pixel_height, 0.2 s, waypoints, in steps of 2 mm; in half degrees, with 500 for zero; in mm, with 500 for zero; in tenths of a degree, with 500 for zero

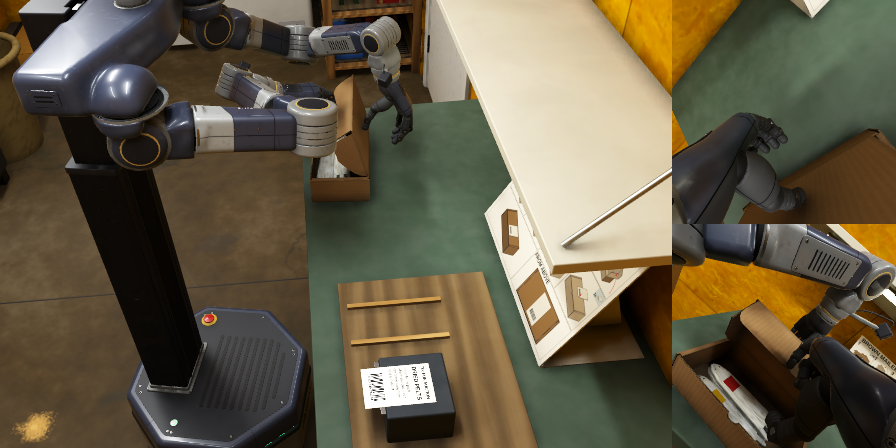R -85 878 1342, 35 93 12, 88 -37 29, 41, tips 15 8 117, 15 85 118, 6 43 74, -10 41 66, -21 39 60. L 60 921 1347, -48 87 1, -87 -48 2, 64, tips 15 -9 125, 21 -87 126, 4 -87 126, -12 -87 121, -28 -90 109. Base. Camera 1870, -3 67 74, 100 5 0

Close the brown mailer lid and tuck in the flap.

R314124490501500496499t500500499i500499500m500500500r500500499l500500500 L377132472500500506504t500504500i500500500m500500500r500500500l500500500 B500500500
